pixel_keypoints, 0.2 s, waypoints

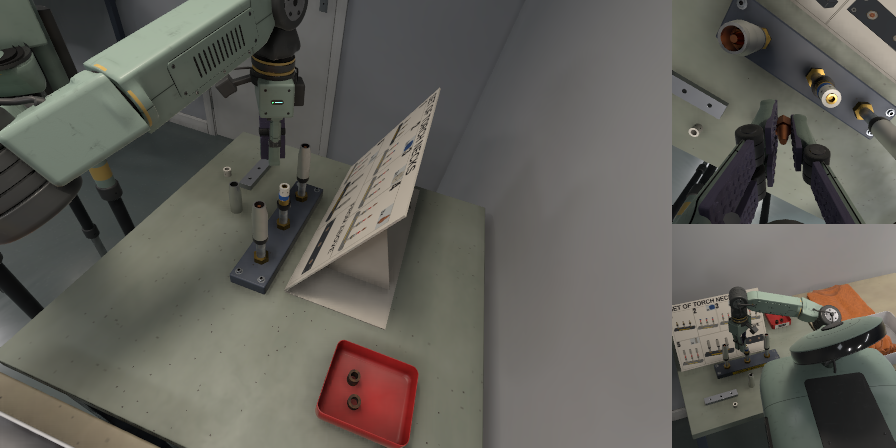R -114 -129 601, -14 68 72, 25 73 -64, 10. Base. Camera 526, 14 -69 -71

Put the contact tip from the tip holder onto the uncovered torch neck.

R450299428446396431450406443 B500500500
